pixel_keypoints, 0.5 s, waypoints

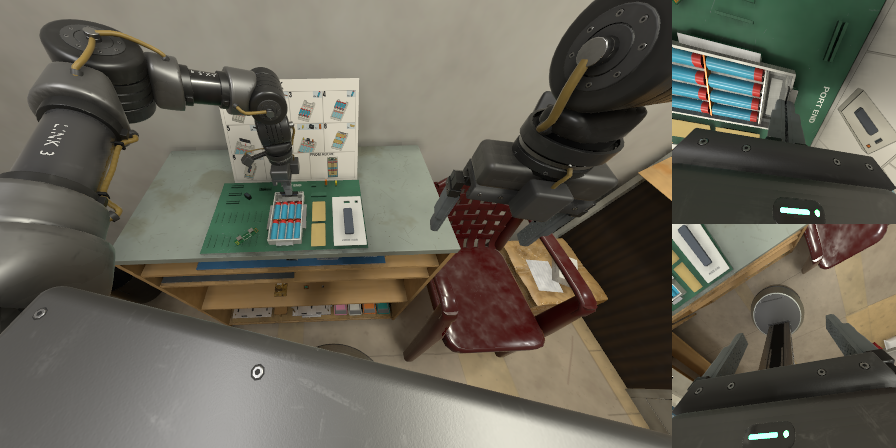R 203 6 314, 0 58 81, 98 17 -12, 110. L -148 -105 696, 0 58 81, -4 -81 58, 1. Base. Camera 1431, 0 -58 -81

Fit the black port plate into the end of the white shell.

R708401500 L444404508452448503452452511 B500500500
